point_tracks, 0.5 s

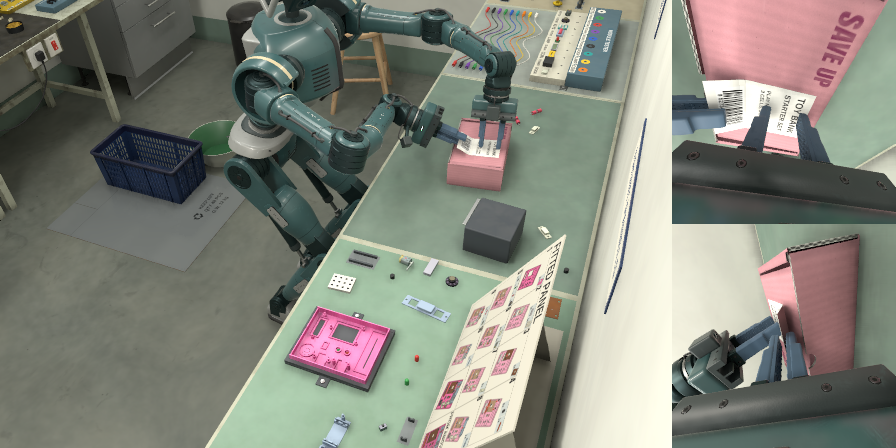R 332 -225 1694, 92 40 0, -27 64 72, 8. L 407 -213 1679, 0 88 48, 95 15 -27, 34. Base. Camera 1082, -6 -74 -67
0: (418.2, 120.5, 1.695)
1: (461.8, 134.4, 1.684)
2: (457.4, 142.2, 1.704)
10: (494.8, 98.0, 1.621)
11: (499.5, 143.4, 1.672)
12: (478.8, 141.0, 1.686)
base: (0.000, 0.000, 0.000)

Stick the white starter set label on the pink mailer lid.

0: (405.5, 115.7, 1.696)
1: (449.2, 129.1, 1.685)
2: (444.9, 137.2, 1.705)
10: (495.0, 100.6, 1.626)
11: (499.3, 145.8, 1.677)
12: (478.5, 143.2, 1.691)
